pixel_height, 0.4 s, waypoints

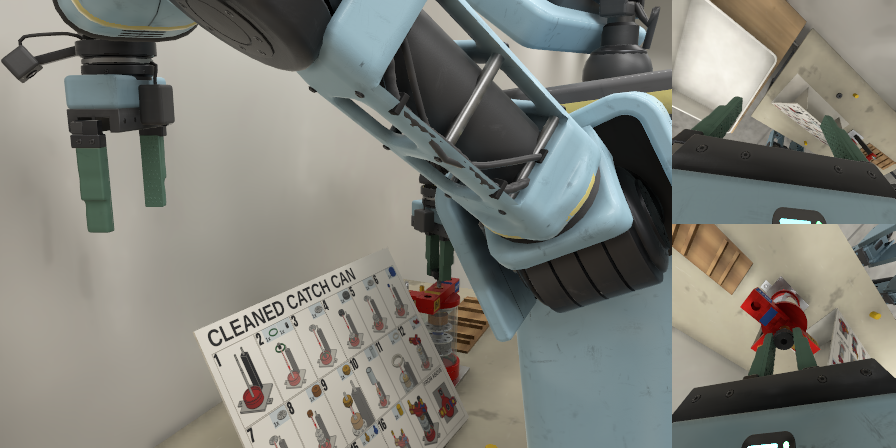R 177 312 1019, 0 100 0, 45 0 -89, 25. L -199 104 569, 0 100 0, 10 0 99, 110. Base. Camera 515, 0 21 98, 100 2 0

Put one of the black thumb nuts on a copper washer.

R438276192500500500494 L129204411 B500500500
